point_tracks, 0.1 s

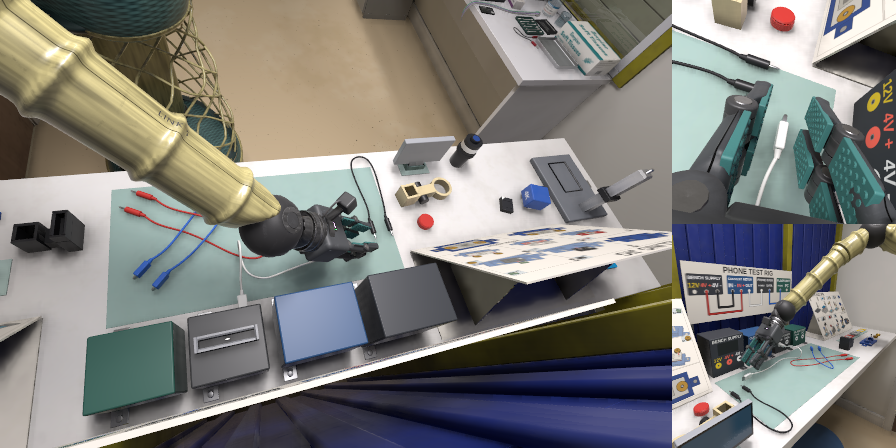R 46 31 632, 59 13 80, 31 88 -36, 31. Base. Camera 1426, 20 -44 -88
0: (320.1, 232.9, 0.536)
1: (354.3, 227.6, 0.641)
2: (363.0, 251.0, 0.623)
base: (0.000, 0.000, 0.000)

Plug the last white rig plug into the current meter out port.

0: (321.1, 234.9, 0.544)
1: (353.8, 228.8, 0.651)
2: (363.0, 251.7, 0.632)
